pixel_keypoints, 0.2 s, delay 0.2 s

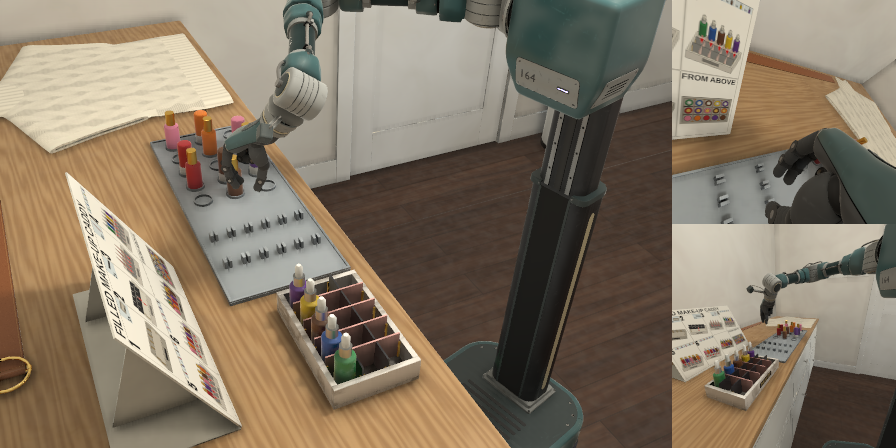R -166 -78 1315, -2 80 60, -93 -23 28, 25, tips 15 26 124, 23 67 125, 6 67 125, -10 40 66, -21 39 59. Base. Camera 913, 2 -80 -60

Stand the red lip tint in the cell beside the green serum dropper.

R381315556398402552375394553t500501500i500500500m500501500r500500500l500500500 B500500500
